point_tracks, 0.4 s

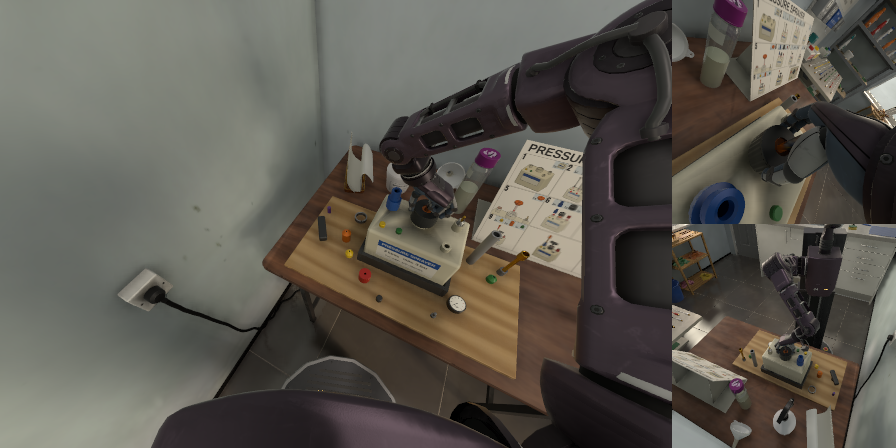R 213 -33 540, 0 59 81, 98 17 -13, 55, tips 12 5 104, 21 73 105, 5 73 105, -9 36 47, -18 35 43. Base. Camera 611, 0 -60 -80
0: (446.1, 168.8, 0.443)
1: (409.9, 206.2, 0.545)
2: (442.9, 211.5, 0.535)
3: (0.012, 0.005, 0.104)
4: (0.021, 0.073, 0.105)
5: (0.005, 0.073, 0.105)
6: (-0.009, 0.036, 0.047)
7: (-0.018, 0.035, 0.043)
base: (0.000, 0.000, 0.000)

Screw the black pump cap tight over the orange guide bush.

0: (447.7, 164.9, 0.437)
1: (406.7, 203.4, 0.539)
2: (448.3, 209.0, 0.529)
3: (0.012, -0.005, 0.104)
4: (0.020, 0.081, 0.106)
5: (0.005, 0.082, 0.105)
6: (-0.009, 0.036, 0.051)
7: (-0.018, 0.034, 0.047)
